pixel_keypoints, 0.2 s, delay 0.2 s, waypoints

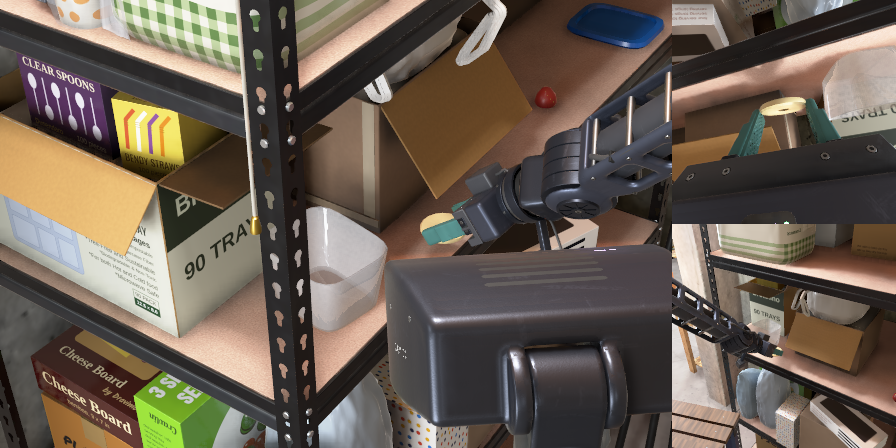R 140 -2 1393, -56 24 79, -64 48 -60, 54. Camera 920, -3 -80 -60

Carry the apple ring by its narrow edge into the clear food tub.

R623434453580459458543497460
